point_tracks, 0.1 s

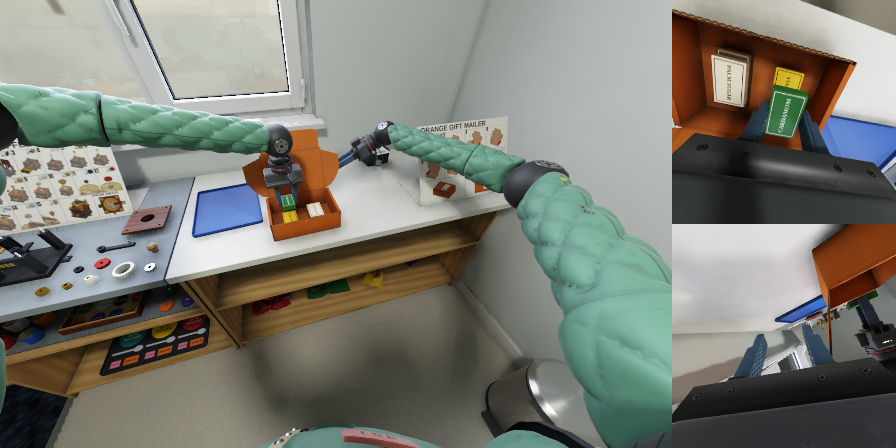R 14 -248 909, -84 46 27, 3 54 -84, 50. L -166 -79 766, 0 73 69, -95 22 -23, 41. Base. Camera 1347, 0 -73 -68
0: (364.6, 145.4, 0.877)
1: (338.2, 159.2, 0.938)
2: (339.0, 164.6, 0.879)
10: (280.8, 168.4, 0.684)
11: (277.6, 201.5, 0.759)
12: (295.4, 198.1, 0.773)
base: (0.000, 0.000, 0.000)

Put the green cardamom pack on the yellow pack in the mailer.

0: (364.6, 145.4, 0.877)
1: (338.2, 159.2, 0.939)
2: (339.0, 164.7, 0.879)
10: (281.3, 171.1, 0.690)
11: (278.3, 203.6, 0.766)
12: (295.5, 200.4, 0.779)
